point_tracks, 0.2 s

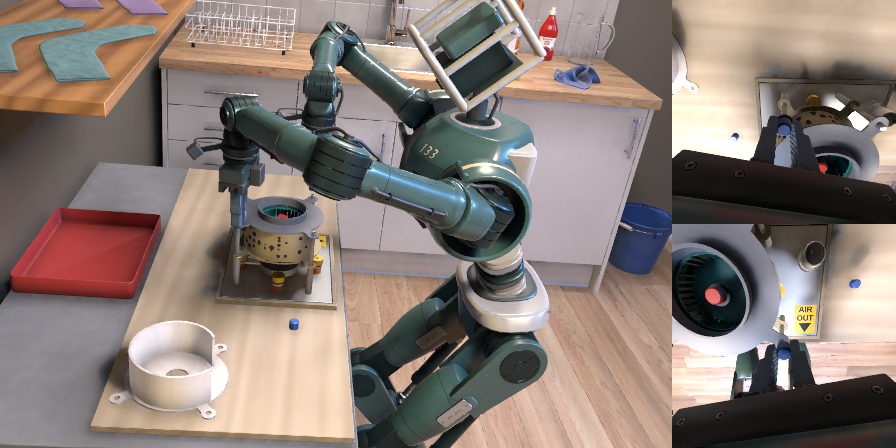R -48 -88 1509, -9 89 45, -25 -46 85, 17. L -188 -13 1376, -8 89 45, 17 -43 89, 17. Base. Camera 800, 9 -89 -45
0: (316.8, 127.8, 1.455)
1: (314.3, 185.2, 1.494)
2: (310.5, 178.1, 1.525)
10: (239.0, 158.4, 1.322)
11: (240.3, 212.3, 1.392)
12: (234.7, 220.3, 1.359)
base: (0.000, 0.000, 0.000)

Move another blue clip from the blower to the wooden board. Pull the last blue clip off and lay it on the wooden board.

0: (313.9, 118.0, 1.486)
1: (310.9, 172.9, 1.531)
2: (308.8, 169.2, 1.548)
10: (241.7, 148.8, 1.305)
11: (241.6, 205.6, 1.368)
12: (238.6, 209.9, 1.350)
